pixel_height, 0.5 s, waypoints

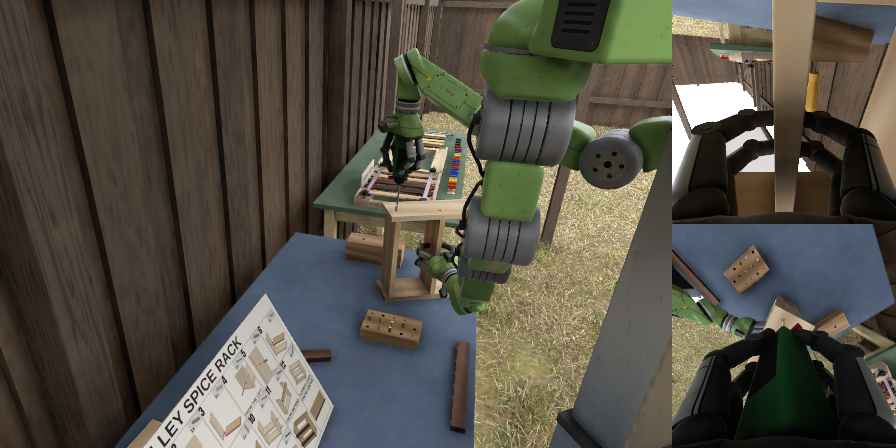R 182 383 1142, -1 100 3, -63 -3 78, 18, tips 20 -16 145, 18 18 145, -18 18 145, -18 -18 145. L 301 650 1195, -19 -1 98, -98 0 -19, 9, tips 19 12 130, 18 -13 130, -18 -13 130, -18 13 130. Base. Camera 790, 1 43 90, 100 -3 0

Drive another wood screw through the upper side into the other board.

R401161425499502498485t499529484i500459475m500458474r500541475 L428247139499500500491t500480484i501532462m501533473r501468478 B500500500
